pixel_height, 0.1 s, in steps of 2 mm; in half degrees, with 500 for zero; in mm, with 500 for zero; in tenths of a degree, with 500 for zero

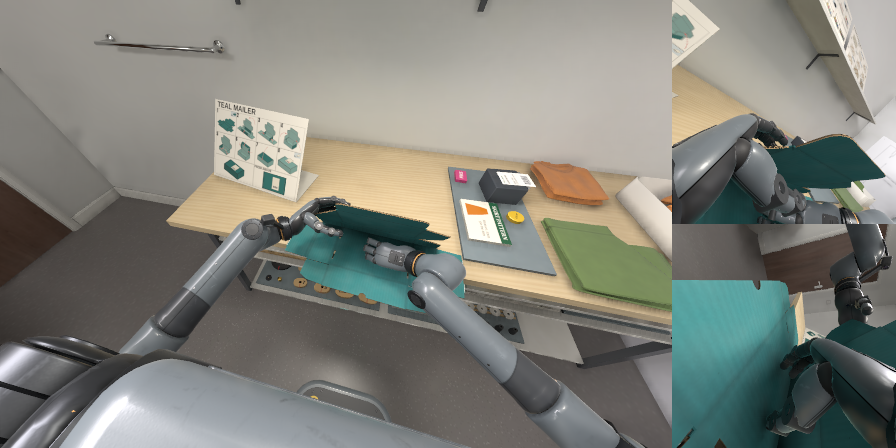R 147 589 386, 6 72 69, -97 -11 20, 63, tips 14 9 124, 27 90 125, 6 86 125, -16 89 121. L 14 441 399, 97 14 -21, -23 11 -97, 70, tips 17 -4 123, 28 -90 124, 6 -90 125, -16 -90 121. Base. Camera 1409, 0 76 65, 100 0 0

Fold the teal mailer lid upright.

R382255403497500499499t503499500i500496500m500501500r500500500 L337228475517506502497t500498500i500501500m500501500r500502500 B500500500
